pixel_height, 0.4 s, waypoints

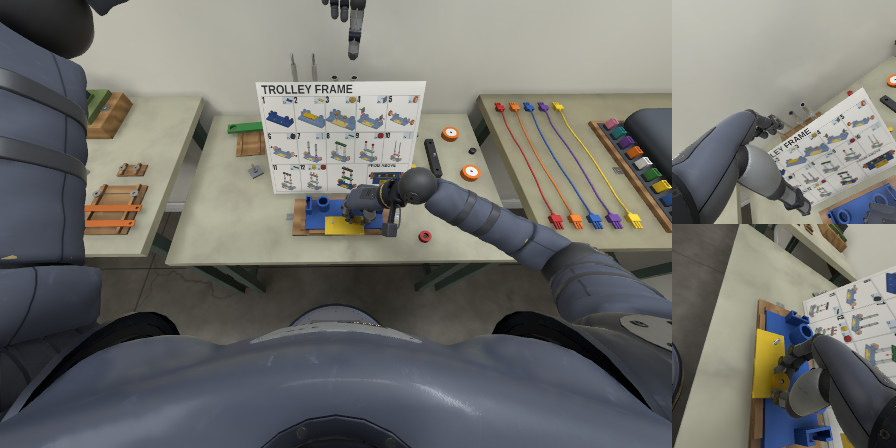R 59 569 302, 0 100 -1, -91 0 41, 18, tips 15 30 124, 24 62 125, 6 64 125, -9 40 59, -21 41 53. L 25 189 443, 0 100 0, 0 0 -100, 96, tips 15 12 123, 21 -106 124, 4 -106 125, -13 -107 122, -28 -104 102. Base. Head 0 63. Camera 613, 0 89 45, 100 0 0

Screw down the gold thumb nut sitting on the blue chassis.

R356219044501577500487t500499500i501500500m499500500r500500500l500500500 L351029424500500500500 B500500500
